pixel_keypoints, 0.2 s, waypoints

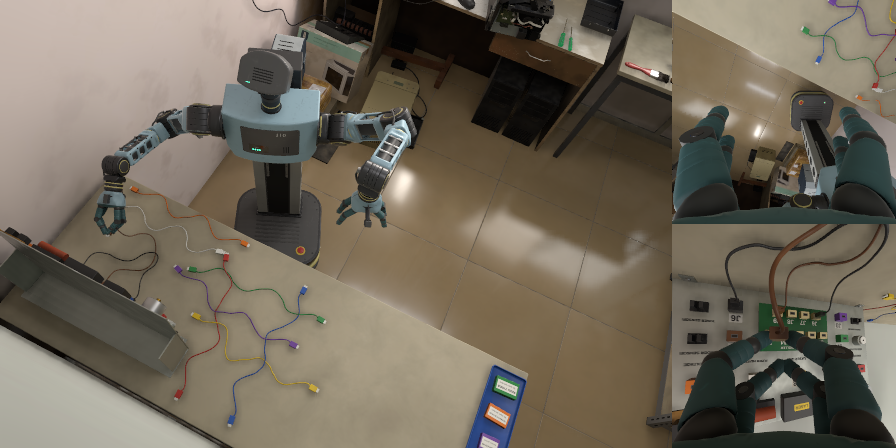R -773 21 1681, -13 99 4, 99 13 3, 10, tips 19 -19 130, 19 8 130, -19 4 131, -19 -4 131. L 76 -20 1450, -9 45 89, -100 -6 -7, 112, tips 19 66 131, 19 -66 131, -19 -66 131, -19 66 131. Base. Camera 1730, 8 -46 -89

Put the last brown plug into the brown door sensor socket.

R261463490248511489253515488t500539474i500453450m500453444r500547444 L531458500503486500547490500 B500500500
